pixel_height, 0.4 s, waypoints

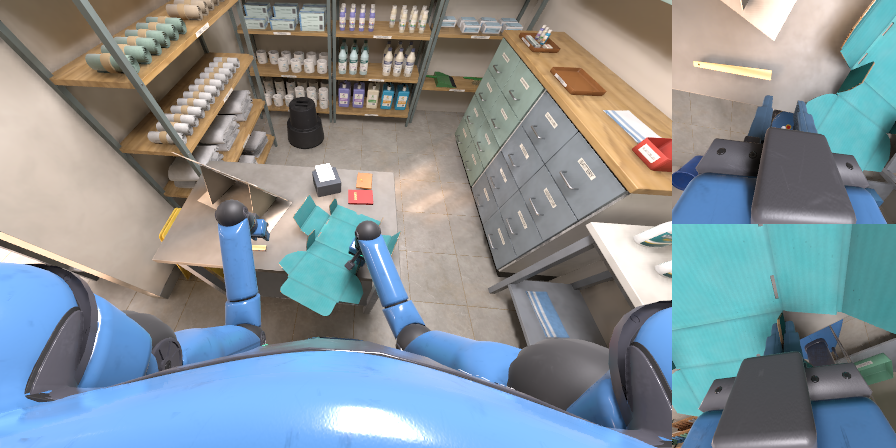R 98 813 349, 0 100 0, 89 0 -45, 6. L -264 690 391, 2 97 25, 100 -1 -5, 32. Base. Camera 856, 0 84 54, 100 0 0

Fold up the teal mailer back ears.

R355268043499536500494 L260235166500500500500 B500500500
